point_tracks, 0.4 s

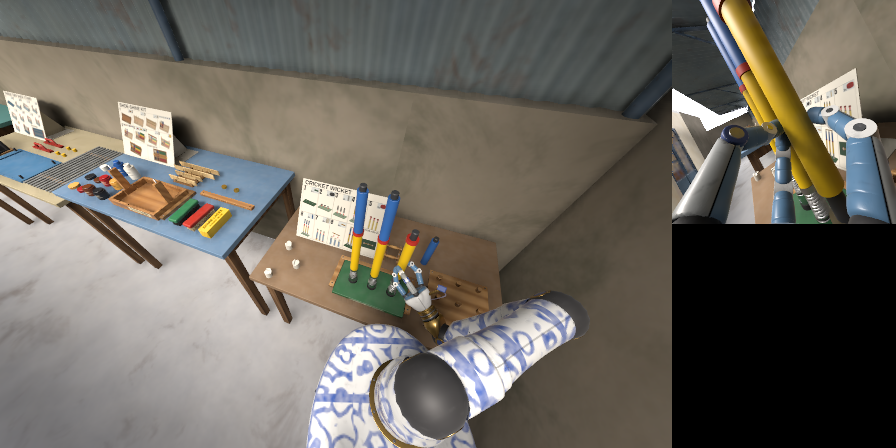R 218 156 778, -53 -82 21, 21 11 97, 18, tips 0 -7 144, 33 19 146, -5 2 144. Base. Camera 917, 0 -66 -75
0: (418.6, 298.9, 0.753)
1: (398.1, 268.4, 0.759)
2: (397.4, 267.5, 0.796)
3: (0.000, -0.007, 0.144)
4: (0.033, 0.019, 0.146)
5: (-0.005, 0.002, 0.144)
base: (0.000, 0.000, 0.000)

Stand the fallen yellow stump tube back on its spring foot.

0: (417.7, 300.0, 0.760)
1: (397.3, 269.6, 0.774)
2: (396.9, 269.0, 0.796)
3: (0.000, 0.010, 0.134)
4: (0.005, -0.001, 0.133)
5: (0.017, -0.010, 0.126)
